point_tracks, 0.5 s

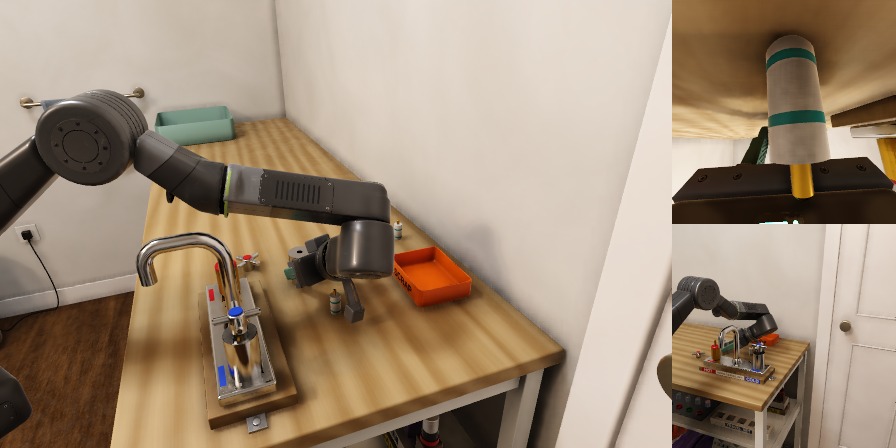R -63 83 789, -47 19 86, -81 29 -51, 42. Camera 1262, -5 -90 -44
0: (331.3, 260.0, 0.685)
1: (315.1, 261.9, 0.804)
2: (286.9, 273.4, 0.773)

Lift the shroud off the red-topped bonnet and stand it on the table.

0: (331.1, 260.5, 0.686)
1: (318.5, 260.9, 0.809)
2: (283.0, 275.4, 0.769)
